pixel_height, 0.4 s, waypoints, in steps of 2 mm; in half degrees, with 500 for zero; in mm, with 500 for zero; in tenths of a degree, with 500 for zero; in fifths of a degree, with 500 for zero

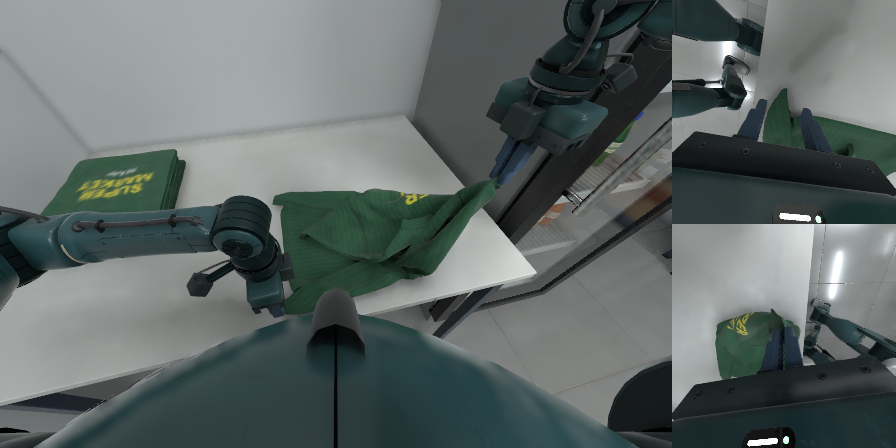R 263 252 316, 0 100 0, 43 0 -90, 4. L -112 448 197, 1 100 0, -26 0 96, 47. Base. Head 0 50. Camera 1306, 0 77 64, 100 0 0

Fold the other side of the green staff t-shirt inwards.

R502173527500500500502 L280301417500500500500 B500500500
